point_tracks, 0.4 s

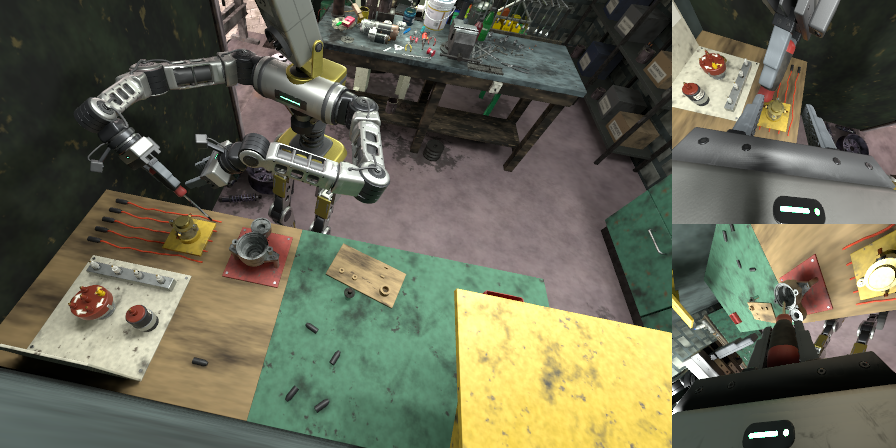R -430 -107 811, 53 66 54, -72 2 69, 29. L -363 -128 807, -86 19 48, 13 -82 55, 54. Base. Camera 996, 9 -55 -83
0: (129.5, 145.6, 0.746)
1: (173.6, 181.0, 0.794)
2: (166.9, 183.0, 0.827)
10: (226.9, 160.7, 0.749)
11: (200.5, 163.5, 0.828)
12: (189.5, 184.6, 0.787)
base: (0.000, 0.000, 0.000)

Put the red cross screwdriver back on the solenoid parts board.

0: (126.7, 141.8, 0.737)
1: (173.8, 172.8, 0.773)
2: (172.5, 175.5, 0.789)
10: (213.7, 154.0, 0.678)
11: (188.4, 148.4, 0.757)
12: (171.0, 170.4, 0.719)
